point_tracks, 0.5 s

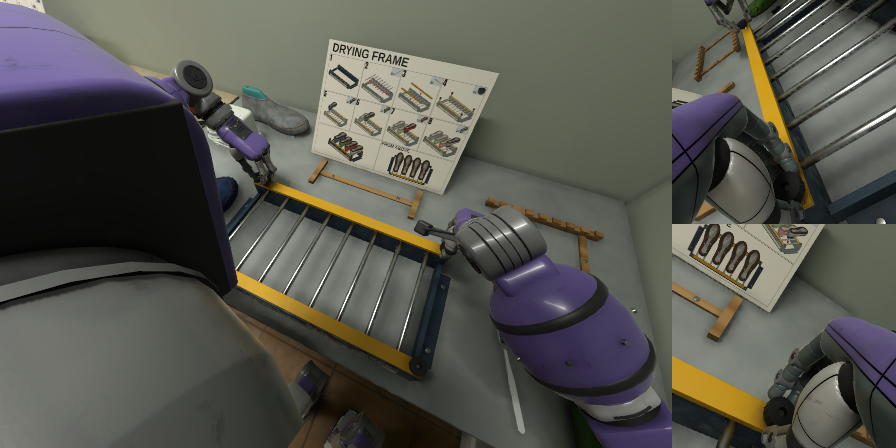R 232 47 504, 0 54 84, 52 -72 46, 21, tips 15 27 124, 24 63 126, 6 63 126, -10 42 56. L -196 -122 611, 0 54 84, -92 -32 21, 22, tips 13 -28 125, 24 -65 125, 6 -65 126, -10 -43 56. Base. Head 40 57. Camera 541, 0 -54 -84
0: (474.8, 212.0, 0.403)
1: (443.7, 253.2, 0.494)
2: (449.8, 238.0, 0.513)
3: (0.015, 0.027, 0.124)
4: (0.024, 0.063, 0.126)
5: (0.006, 0.063, 0.126)
6: (-0.010, 0.042, 0.056)
10: (241.5, 134.2, 0.511)
11: (250.0, 172.4, 0.616)
12: (264.2, 177.0, 0.607)
13: (0.013, -0.028, 0.125)
14: (0.024, -0.065, 0.125)
15: (0.006, -0.065, 0.126)
16: (-0.010, -0.043, 0.056)
base: (0.000, 0.000, 0.000)
head: (0.701, 1.001)

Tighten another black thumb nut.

0: (474.0, 212.5, 0.402)
1: (454.5, 255.3, 0.492)
2: (438.3, 237.0, 0.515)
3: (0.015, 0.025, 0.124)
4: (0.024, 0.067, 0.126)
5: (0.005, 0.068, 0.125)
10: (241.5, 134.4, 0.510)
11: (248.2, 179.1, 0.603)
12: (265.3, 171.1, 0.618)
13: (0.014, -0.026, 0.125)
14: (0.023, -0.067, 0.125)
15: (0.006, -0.067, 0.126)
16: (-0.010, -0.042, 0.056)
